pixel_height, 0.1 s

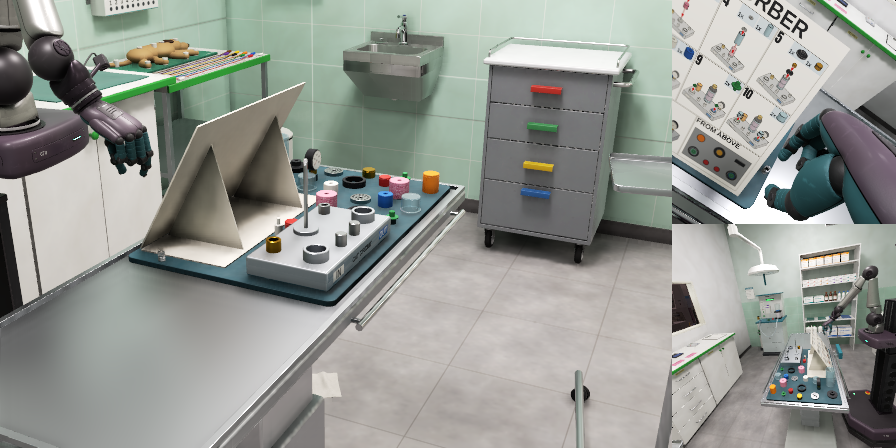R -375 452 1395, 4 99 15, 94 1 -33, 17, tips 15 25 125, 16 69 125, 6 44 74, -10 40 66, -21 39 60. Base. Camera 635, 0 37 93, 100 0 0

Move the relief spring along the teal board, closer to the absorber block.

R131200130507497496496t500503499i500495499m500500500r500500500l500500499 B500500500
